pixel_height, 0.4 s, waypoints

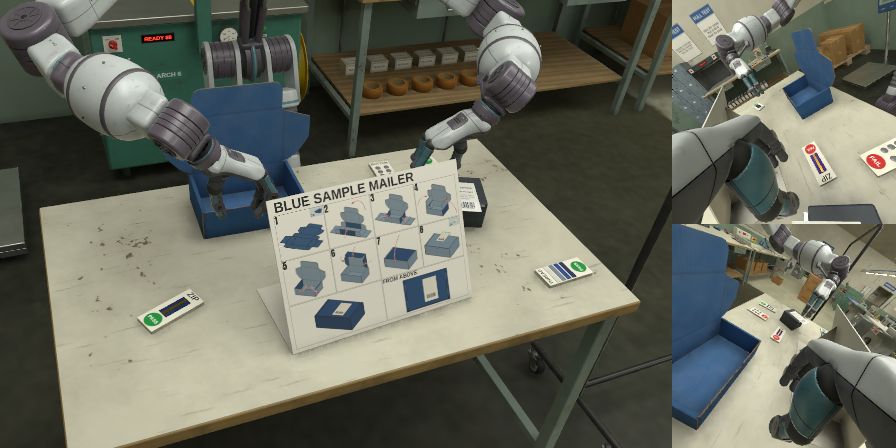R -129 858 1105, -2 100 5, 94 0 35, 51, tips 21 22 153, 30 93 155, 6 94 155. L 295 857 1277, -2 100 5, 93 0 37, 51, tips 22 -22 153, 30 -94 154, 6 -94 154. Base. Camera 1019, 5 62 78, 100 -8 0

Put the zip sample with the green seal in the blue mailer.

R194251122496572500502t500498500i500502500m500502500 L442159122496494500508t500505500i500496500m500495500 B500500500
